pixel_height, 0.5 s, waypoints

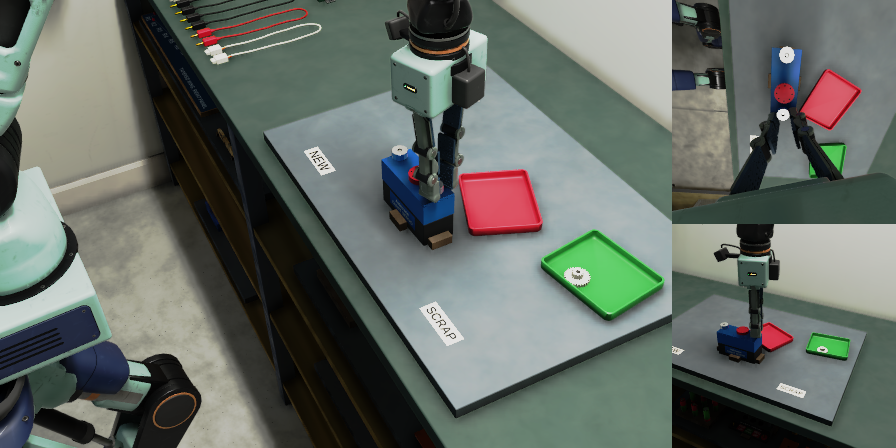R 76 644 788, 0 100 0, 71 -1 71, 20. Base. Camera 761, -5 67 74, 100 7 0

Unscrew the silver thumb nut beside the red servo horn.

R439173119499442499494 B500500500
